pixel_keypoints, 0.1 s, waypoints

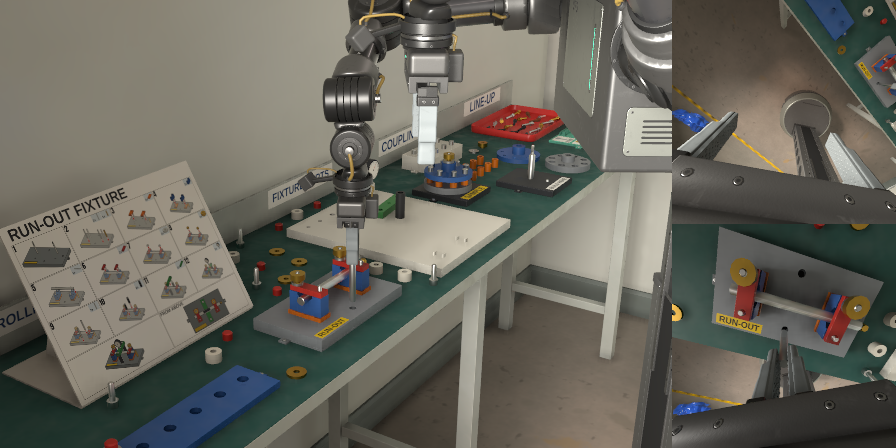R 30 57 1694, 1 93 36, 9 -36 93, 11. L 110 -106 1194, 0 93 37, 2 -37 93, 110. Base. Camera 781, 0 -93 -37

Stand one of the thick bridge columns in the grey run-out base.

R517455502515553505516547499 L589232500 B500500499
